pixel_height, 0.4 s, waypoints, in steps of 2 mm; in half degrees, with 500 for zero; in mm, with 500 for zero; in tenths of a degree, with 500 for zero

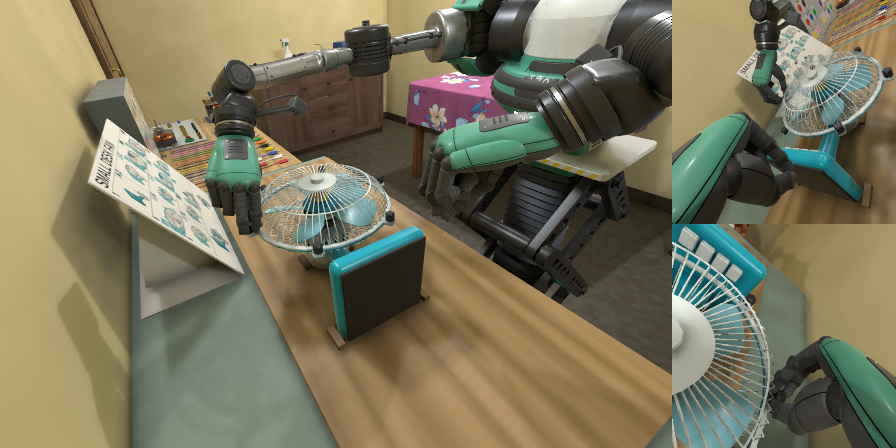R -166 273 417, -16 98 -7, 23 -3 -97, 7, tips 15 35 124, 24 54 125, 6 58 125, -10 43 56, -22 41 51. L 112 210 319, -23 97 9, 91 25 -33, 0, tips 15 -40 124, 17 -52 125, 6 -44 68, -10 -41 60, -21 -40 55. Base. Camera 1246, -5 57 82, 100 9 0

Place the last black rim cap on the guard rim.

R249222487501502499502t500498500i500502500m500502500r501499501l500500500 L442208518500500501500t501497500i501503499m500500500r500501500l501501500 B500500500
